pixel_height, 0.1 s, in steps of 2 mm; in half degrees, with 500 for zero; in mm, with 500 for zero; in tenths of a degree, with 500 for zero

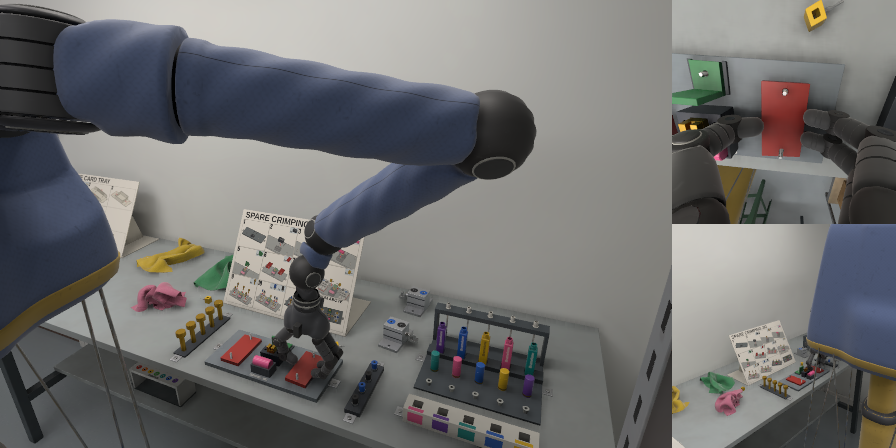R -90 717 841, -6 100 3, 91 7 -42, 46, tips 0 -36 160, 15 32 161, -15 32 161. Base. Camera 1543, -1 38 92, 100 3 0

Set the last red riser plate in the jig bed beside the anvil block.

R305366413500500500504t500497505i500503500m500503500 B500500500
